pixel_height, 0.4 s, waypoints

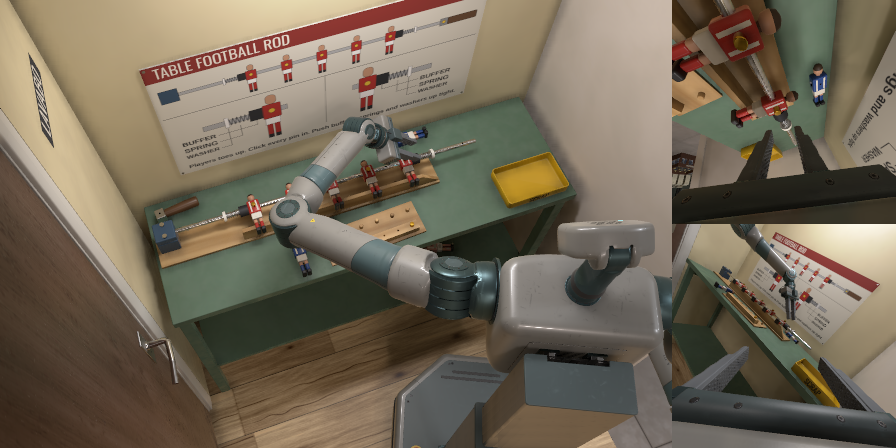R 592 1678 773, -73 12 67, 55 -48 68, 128. L 213 1663 1117, 64 73 25, -18 -17 97, 39. Base. Camera 1791, -1 89 46, 100 1 0

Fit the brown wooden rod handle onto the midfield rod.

R558257113 L375161141537560546500 B500500500
